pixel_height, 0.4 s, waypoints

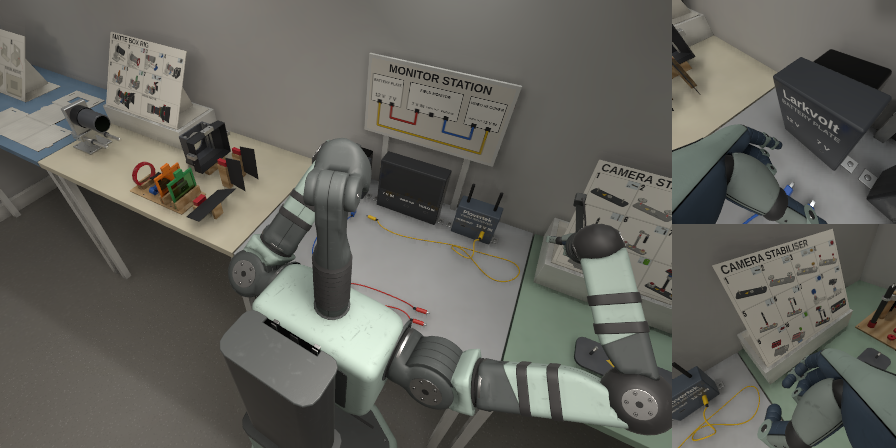R 499 645 581, -27 66 70, 94 35 3, 13, tips 14 21 91, 14 57 92, 5 37 62, -9 34 55. L 44 843 1020, 58 80 14, 65 -36 -67, 61, tips 13 11 103, 13 -89 104, 6 -37 63, -9 -34 56. Base. Camera 955, 0 71 70, 100 -1 0

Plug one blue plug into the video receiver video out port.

R556241311500500500499t500500500i500500500m500500500r500500500 L352195067512477517501t500500500i500500500m500500500r500500500 B500500500
